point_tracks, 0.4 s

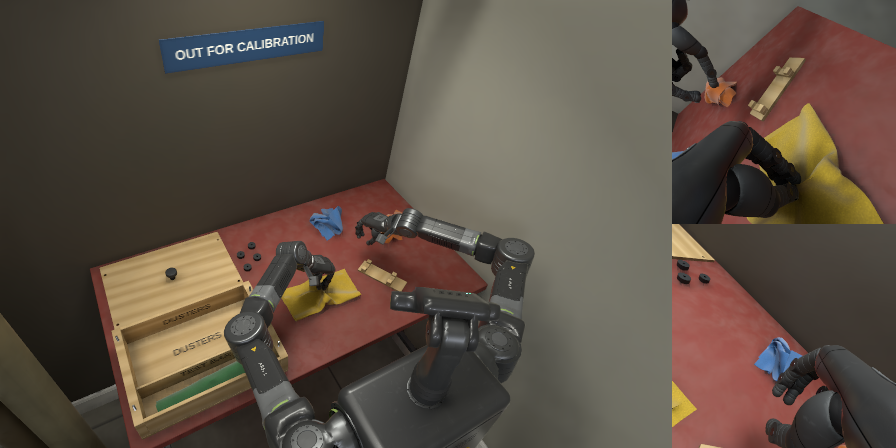R 99 49 1479, -23 59 78, -66 -68 32, 22, tips 15 28 124, 24 66 125, 6 65 125, -10 40 66, -22 39 60. L -46 201 1408, -8 72 69, -86 31 -42, 0, tips 15 -40 125, 24 -50 126, 7 -52 126, -10 -43 56, -22 -42 51. Base. Camera 2026, 9 -71 -69
0: (374.5, 216.1, 1.386)
1: (368.3, 241.5, 1.472)
2: (359.8, 233.0, 1.486)
3: (0.015, 0.028, 0.124)
4: (0.024, 0.066, 0.125)
5: (0.006, 0.065, 0.125)
6: (-0.010, 0.040, 0.066)
7: (-0.022, 0.039, 0.060)
10: (323.2, 260.4, 1.325)
11: (318.2, 285.7, 1.404)
12: (323.5, 283.5, 1.413)
13: (0.015, -0.040, 0.125)
14: (0.024, -0.050, 0.126)
15: (0.007, -0.052, 0.126)
16: (-0.010, -0.043, 0.056)
17: (-0.022, -0.042, 0.051)
base: (0.000, 0.000, 0.000)

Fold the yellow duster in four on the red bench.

5: (0.006, 0.066, 0.125)
7: (-0.021, 0.039, 0.059)
10: (323.4, 260.0, 1.323)
11: (318.4, 285.4, 1.402)
12: (323.7, 283.1, 1.410)
13: (0.016, -0.037, 0.124)
14: (0.025, -0.060, 0.128)
15: (0.007, -0.061, 0.126)
16: (-0.009, -0.041, 0.059)
17: (-0.021, -0.041, 0.051)
